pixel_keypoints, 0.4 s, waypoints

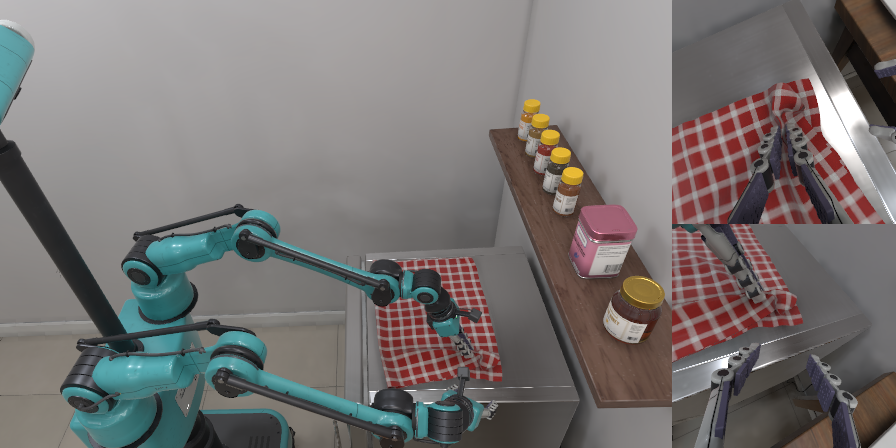R 334 418 1180, 48 13 87, 82 29 -49, 70. L 344 328 1288, 51 71 49, -21 66 -72, 8. Camera 2005, -9 -75 -65

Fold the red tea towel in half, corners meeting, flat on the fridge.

R624773500620745500655771500 L611638496629685498629675494
